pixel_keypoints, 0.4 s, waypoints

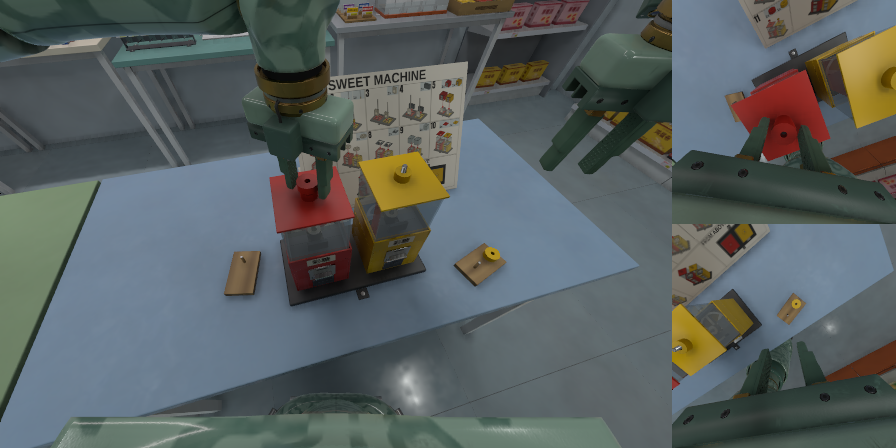R 290 -78 300, 0 58 81, 99 10 -8, 36. L -40 -57 348, 0 59 81, 92 32 -24, 41. Base. Head 0 54. Camera 499, 0 -59 -81

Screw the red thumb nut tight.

R844233501708401502757406502 L460314499489428546452451455 B500500500
